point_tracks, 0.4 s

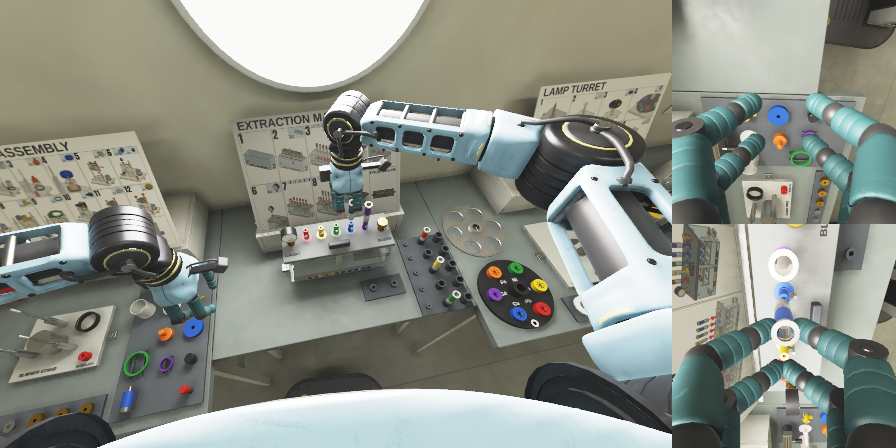R 20 -45 600, 0 57 82, 19 80 -56, 8, tips 19 -11 129, 19 13 130, -19 4 128, -19 -6 128. L -266 146 505, 0 57 82, 21 81 -55, 32, tips 19 24 131, 19 -24 131, -19 -24 131, -19 23 131. Base. Head -5 55. Camera 718, 0 -57 -82
0: (345.1, 165.0, 0.502)
1: (342.3, 199.3, 0.608)
2: (344.8, 208.3, 0.592)
3: (0.019, -0.011, 0.129)
4: (0.019, 0.013, 0.130)
5: (-0.019, 0.004, 0.128)
6: (-0.019, -0.006, 0.128)
10: (167.4, 271.9, 0.406)
11: (199.3, 309.9, 0.490)
12: (201.4, 284.5, 0.519)
13: (0.019, 0.024, 0.131)
14: (0.019, -0.024, 0.131)
15: (-0.019, -0.024, 0.131)
16: (-0.019, 0.023, 0.131)
base: (0.000, 0.000, 0.000)
head: (-0.089, 0.961)

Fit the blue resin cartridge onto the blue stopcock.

0: (345.8, 165.8, 0.502)
1: (343.2, 201.1, 0.606)
2: (345.0, 207.6, 0.595)
3: (0.019, 0.011, 0.118)
4: (0.019, -0.024, 0.105)
5: (-0.019, -0.025, 0.107)
6: (-0.019, 0.022, 0.108)
10: (167.4, 271.9, 0.406)
11: (199.3, 309.7, 0.490)
12: (201.4, 284.5, 0.519)
15: (-0.019, -0.023, 0.131)
16: (-0.019, 0.024, 0.131)
head: (-0.092, 0.960)
